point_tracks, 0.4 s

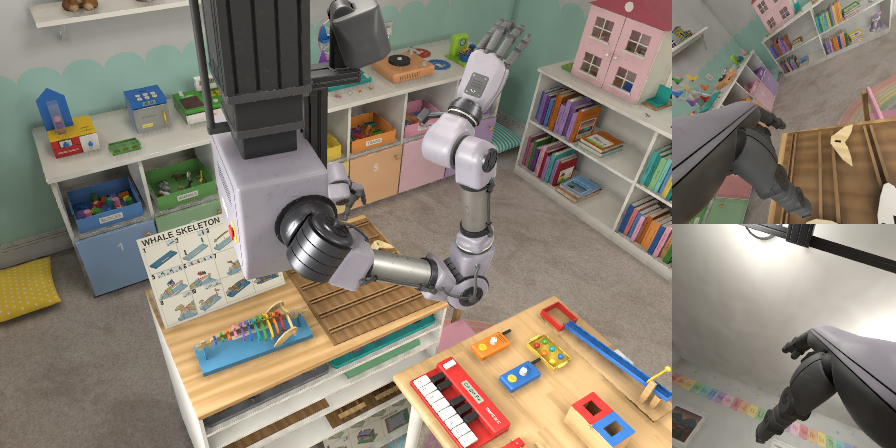R 317 -329 1072, 64 -51 58, 1 -75 -66, 96, tips 15 -12 123, 26 105 124, 5 106 125, -16 106 122, -40 102 103. L 64 -52 1955, -1 78 63, -51 54 -67, 70, tips 15 11 123, 26 -105 125, 5 -43 77, -11 -40 66, -27 -38 59. Base. Camera 1388, 2 -77 -64
0: (467.4, 75.8, 1.003)
1: (492.2, 81.3, 1.111)
2: (504.3, 24.6, 1.034)
3: (0.015, -0.012, 0.123)
4: (0.026, 0.105, 0.124)
5: (0.005, 0.106, 0.125)
6: (-0.016, 0.106, 0.122)
7: (-0.040, 0.102, 0.103)
10: (353.9, 180.2, 1.880)
11: (346.6, 214.9, 1.925)
12: (359.0, 201.7, 1.986)
13: (0.015, 0.011, 0.123)
14: (0.026, -0.105, 0.125)
15: (0.005, -0.043, 0.077)
16: (-0.011, -0.040, 0.066)
17: (-0.027, -0.038, 0.059)
base: (0.000, 0.000, 0.000)

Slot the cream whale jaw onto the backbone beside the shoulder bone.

0: (467.4, 75.9, 1.003)
1: (492.2, 81.4, 1.111)
2: (504.3, 24.7, 1.034)
10: (351.1, 185.0, 1.886)
11: (344.1, 218.2, 1.936)
12: (356.0, 207.6, 1.985)
13: (0.015, 0.001, 0.124)
14: (0.025, -0.095, 0.125)
15: (0.005, -0.043, 0.074)
16: (-0.012, -0.041, 0.065)
